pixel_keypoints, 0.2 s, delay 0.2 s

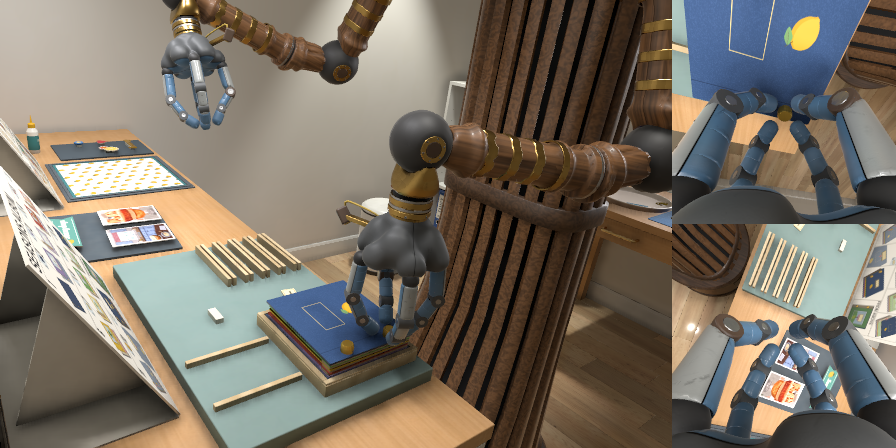R -279 -224 1115, 21 98 -3, -95 19 -25, 25, tips 0 -23 179, 22 0 179, 0 22 179, -22 0 179. L 82 152 792, -10 92 39, -12 -40 91, 31, tips 0 26 179, 25 0 179, 0 -25 179, -25 -1 179. Base. Camera 531, 10 -92 -38

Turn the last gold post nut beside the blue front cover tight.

R358261500382340501357344499t500499500i500501500m500500500r500500500 L564545501549641491557660512t500491500i491500500m500509500r508501500 B500500500
